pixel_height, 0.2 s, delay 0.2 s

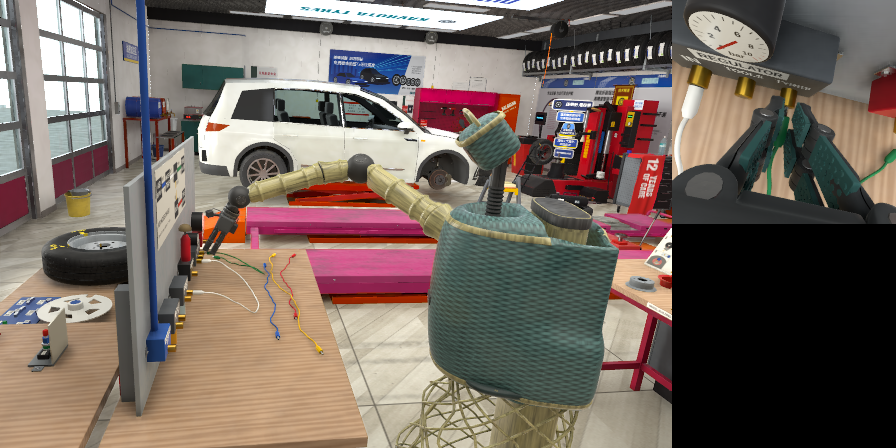R -450 595 1763, -46 88 -5, -12 0 99, 12. Base. Camera 725, 2 26 97, 100 -6 0

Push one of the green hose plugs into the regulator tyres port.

R208247130500500501488 B500500500
